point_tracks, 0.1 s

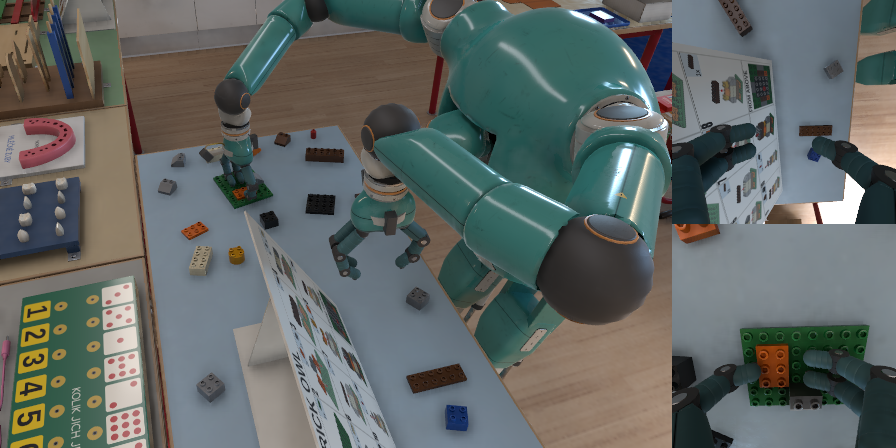R -215 -78 1295, -2 77 64, -53 -55 64, 40, tips 0 -31 129, 12 26 130, -12 26 130. L 62 65 850, -3 76 65, 98 -11 17, 56, tips 0 37 134, 12 -36 136, -12 -36 136. Base. Camera 804, 3 -76 -65
0: (236.5, 144.2, 1.218)
1: (246.9, 196.0, 1.275)
2: (235.7, 182.4, 1.314)
3: (0.000, -0.031, 0.129)
4: (0.012, 0.026, 0.130)
5: (-0.012, 0.026, 0.130)
10: (382.7, 204.1, 0.772)
11: (400.4, 263.1, 0.856)
12: (351.4, 269.2, 0.844)
13: (0.000, 0.037, 0.134)
14: (0.012, -0.036, 0.136)
15: (-0.012, -0.036, 0.136)
base: (0.000, 0.000, 0.000)

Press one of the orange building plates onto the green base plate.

0: (236.4, 143.5, 1.216)
1: (247.6, 196.4, 1.271)
2: (234.9, 181.0, 1.315)
3: (0.000, -0.037, 0.130)
4: (0.012, 0.029, 0.130)
5: (-0.012, 0.029, 0.130)
10: (382.7, 204.3, 0.772)
11: (400.5, 263.3, 0.857)
12: (351.3, 269.4, 0.844)
